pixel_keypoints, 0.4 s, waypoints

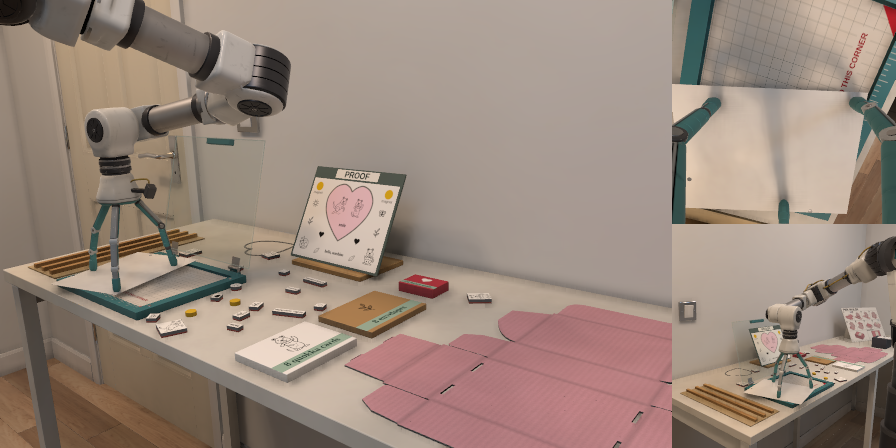R -425 96 1255, 4 97 24, -81 17 -56, 175, tips 0 -95 200, 84 49 199, -84 48 199. Base. Camera 394, -4 -97 -23

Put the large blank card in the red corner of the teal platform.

R296487492341554508259592473t500500501i499499500m500500500 B500500500
